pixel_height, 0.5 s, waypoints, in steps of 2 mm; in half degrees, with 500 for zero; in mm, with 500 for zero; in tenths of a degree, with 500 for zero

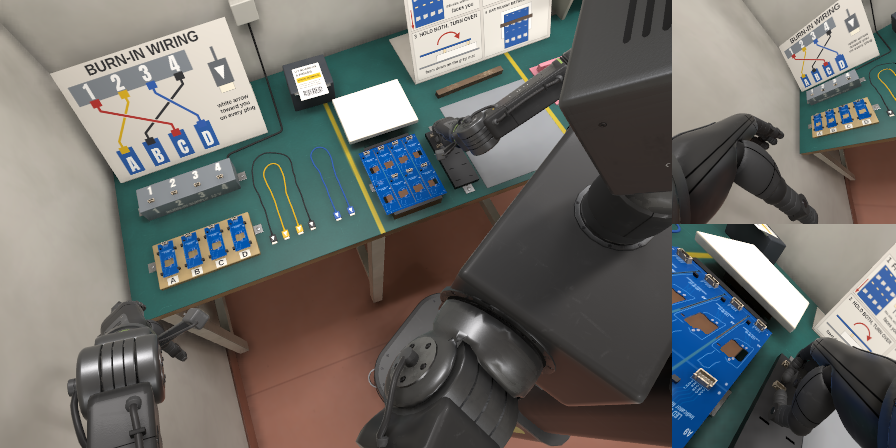R 187 921 628, -1 100 4, -34 -4 94, 5, tips 14 27 90, 15 52 92, 6 37 62, -9 34 55, -18 33 50. L -305 581 105, 0 100 0, 76 0 -65, 81, tips 13 10 103, 18 -89 104, 3 -90 105, -11 -90 102, -24 -88 86. Base. Camera 1738, -8 91 41, 100 9 0

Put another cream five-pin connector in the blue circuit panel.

R439146404500500500496t500503500i501496499m500500500r500500499l501500500 L157331578500500500500
